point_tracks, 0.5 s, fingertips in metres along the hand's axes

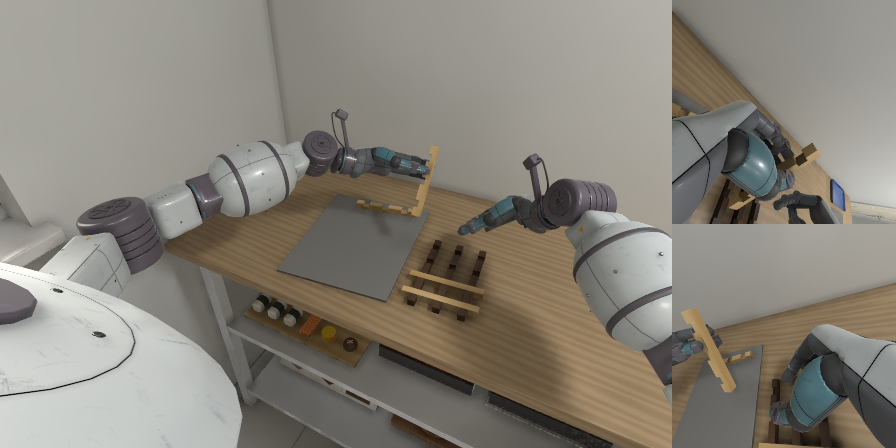R 296 5 948, -75 37 56, 52 -20 83, 20, tips 22 30 154, 22 86 155, 8 54 93. L 204 -126 1008, 88 28 -38, -42 7 -91, 11, tips 21 -43 153, 34 -75 154, 8 -74 154. Base. Camera 710, -6 -80 -60
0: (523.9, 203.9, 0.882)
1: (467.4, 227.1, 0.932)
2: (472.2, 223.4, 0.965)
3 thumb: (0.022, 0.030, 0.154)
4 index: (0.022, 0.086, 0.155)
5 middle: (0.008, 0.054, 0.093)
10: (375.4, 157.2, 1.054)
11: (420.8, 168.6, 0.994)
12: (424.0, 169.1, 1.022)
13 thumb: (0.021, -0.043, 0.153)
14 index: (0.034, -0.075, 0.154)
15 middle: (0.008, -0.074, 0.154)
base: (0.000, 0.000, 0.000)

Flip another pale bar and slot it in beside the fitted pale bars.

0: (530.9, 205.2, 0.898)
1: (470.4, 214.8, 0.938)
2: (473.9, 213.2, 0.973)
4 index: (0.023, 0.086, 0.155)
10: (376.5, 158.5, 1.048)
11: (424.5, 166.5, 0.996)
12: (425.9, 167.4, 1.015)
13 thumb: (0.022, -0.053, 0.150)
14 index: (0.032, -0.070, 0.152)
15 middle: (0.009, -0.069, 0.152)
